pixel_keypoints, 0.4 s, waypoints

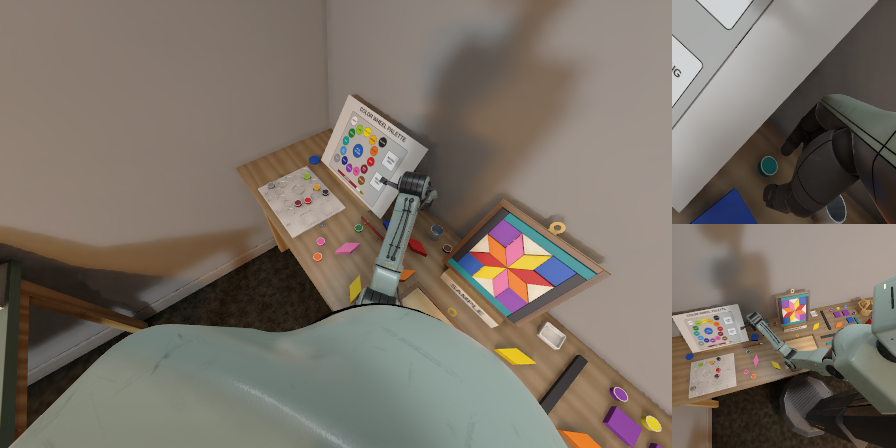R 280 -53 888, -1 58 82, 70 -58 42, 27, tips 20 24 149, 20 88 150, 8 52 89, -14 48 80. Base. Camera 765, 0 -57 -82

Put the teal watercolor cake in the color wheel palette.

R584446531573483531578474525t500500500i500499500m500501499r500500500 B500500500
